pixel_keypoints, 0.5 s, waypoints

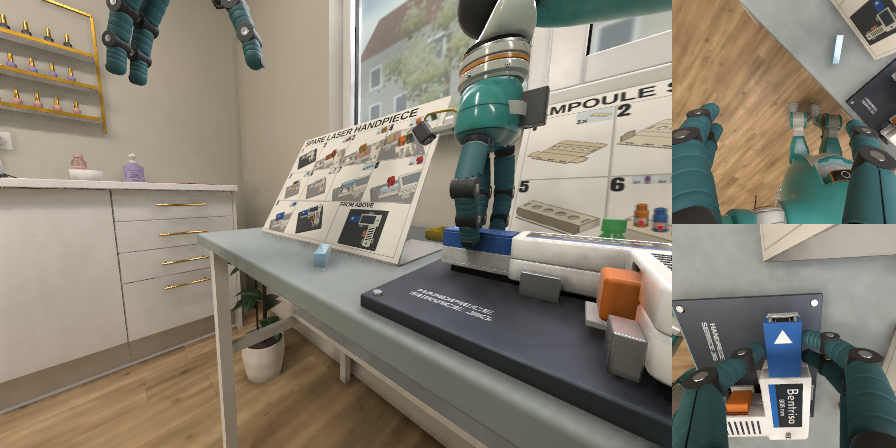R 158 5 249, -1 99 12, 73 -8 68, 36, tips 0 -28 145, 12 25 147, -12 25 147. L -157 -174 237, 0 99 12, 99 2 -14, 126, tips 0 75 145, 12 -74 147, -12 -74 147. Base. Camera 96, 0 -99 -12

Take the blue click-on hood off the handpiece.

R650330498636501529645497471t500528490i500477493m500477493 B500500500
